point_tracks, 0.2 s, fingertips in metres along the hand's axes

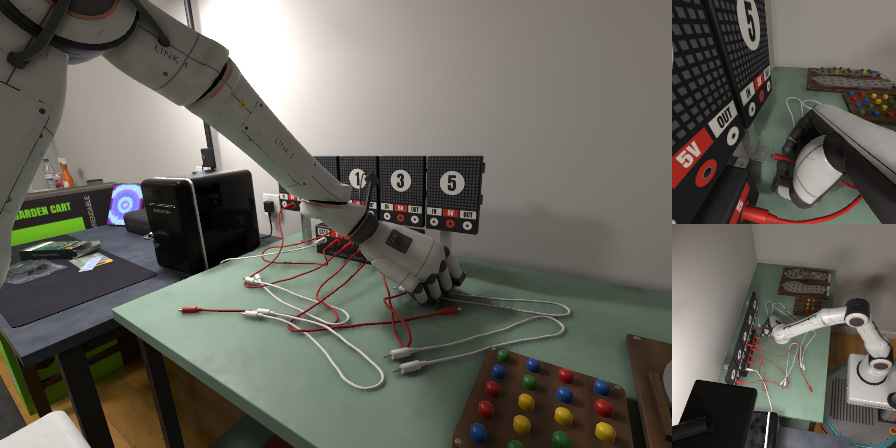R 200 127 671, 42 65 63, 75 15 -64, 3, tips 24 49 154, 25 85 156, 9 61 105, -14 57 93, -30 55 84. Base. Camera 1097, -6 -96 -28
0: (416.2, 249.2, 0.595)
1: (426.0, 282.5, 0.679)
2: (436.2, 285.4, 0.664)
3 thumb: (0.024, 0.049, 0.154)
4 index: (0.025, 0.085, 0.156)
5 middle: (0.009, 0.061, 0.105)
6 ring: (-0.014, 0.057, 0.093)
7 little: (-0.030, 0.055, 0.084)
base: (0.000, 0.000, 0.000)

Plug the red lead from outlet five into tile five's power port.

0: (415.8, 250.7, 0.597)
1: (425.4, 283.7, 0.680)
2: (436.5, 286.8, 0.664)
3 thumb: (0.024, 0.048, 0.155)
6 ring: (-0.015, 0.056, 0.094)
